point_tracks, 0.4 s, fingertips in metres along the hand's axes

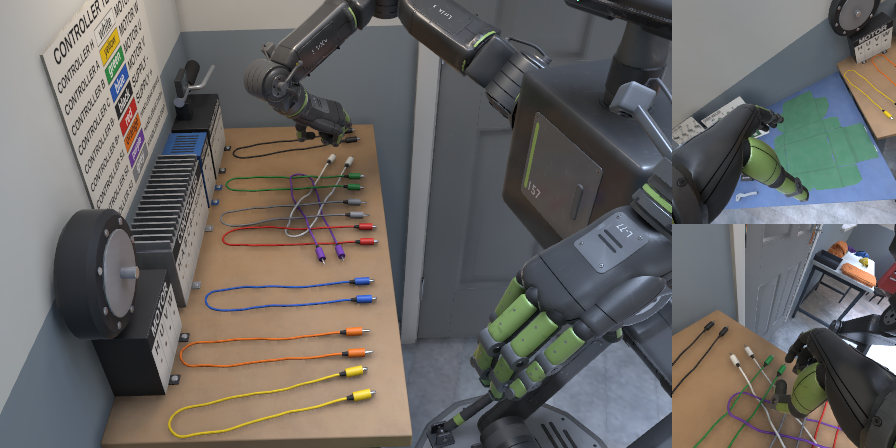R -27 -171 1243, -5 52 85, 98 -15 15, 16, tips 17 25 106, 17 69 107, 6 44 74, -10 40 66, -21 39 60. L 177 101 510, 2 78 63, 96 -18 19, 96, tips 15 12 123, 21 -106 124, 4 -106 125, -13 -107 122, -28 -104 102. Base. Camera 1634, -2 -78 -63
0: (323.6, 96.7, 1.140)
1: (312.7, 139.1, 1.240)
2: (330.0, 136.7, 1.245)
3 thumb: (0.017, 0.025, 0.106)
4 index: (0.017, 0.069, 0.107)
5 middle: (0.006, 0.044, 0.074)
6 ring: (-0.010, 0.040, 0.066)
7 little: (-0.021, 0.039, 0.060)
10: (581.7, 233.8, 0.435)
11: (610.3, 329.7, 0.521)
12: (484.4, 360.9, 0.499)
13 thumb: (0.015, 0.012, 0.123)
14 index: (0.021, -0.106, 0.124)
15 middle: (0.004, -0.106, 0.125)
16 ring: (-0.013, -0.107, 0.122)
17 little: (-0.028, -0.104, 0.102)
base: (0.000, 0.000, 0.000)

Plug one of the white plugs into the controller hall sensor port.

0: (318.0, 102.2, 1.244)
1: (319.0, 136.3, 1.353)
2: (334.4, 138.4, 1.345)
3 thumb: (0.017, 0.026, 0.106)
4 index: (0.017, 0.068, 0.107)
5 middle: (0.006, 0.044, 0.075)
6 ring: (-0.010, 0.040, 0.065)
7 little: (-0.021, 0.039, 0.059)
10: (581.4, 232.2, 0.436)
11: (610.2, 328.3, 0.522)
12: (484.4, 359.4, 0.500)
